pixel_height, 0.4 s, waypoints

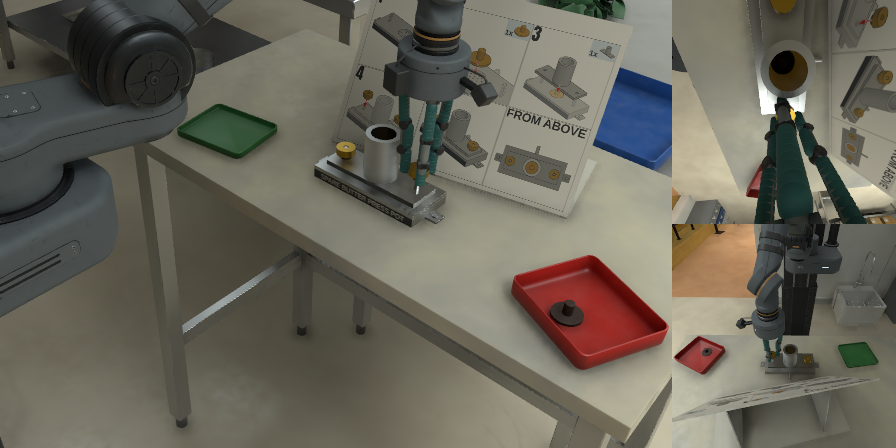R 153 647 989, 0 100 0, -1 0 100, 29. Base. Camera 722, 3 61 79, 100 -4 0

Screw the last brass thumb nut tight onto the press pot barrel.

R417178054500500500471 B500500500
